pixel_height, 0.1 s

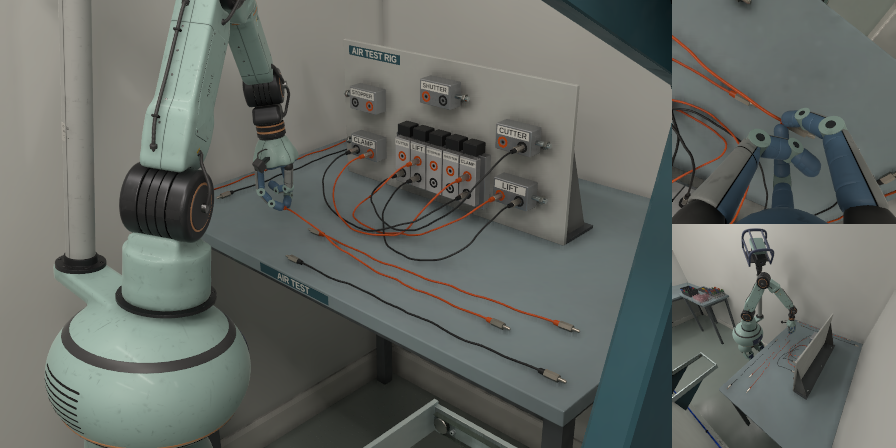R -139 718 1624, 10 99 -9, -69 14 71, 14, tips 0 27 99, 8 1 143, -9 1 143. Base. Camera 778, -2 43 90, 100 4 0

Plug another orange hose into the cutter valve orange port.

R283199071500506501486t500500500i487500493m512498493 B500500500
